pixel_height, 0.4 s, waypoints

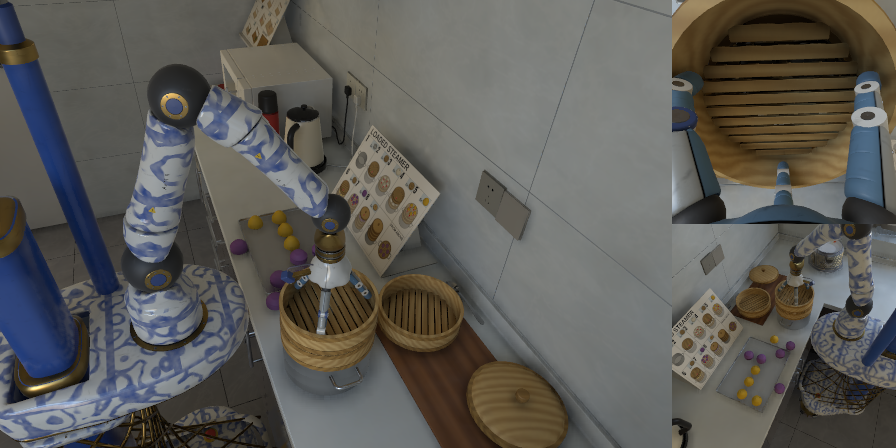R 7 778 703, 1 100 1, 17 -1 99, 142, tips 0 -95 138, 79 44 144, -79 44 144. Base. Camera 968, 2 62 79, 100 -3 0

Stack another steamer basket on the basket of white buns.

R329305186500500500500t500511508i493497501m507497501 B500500500
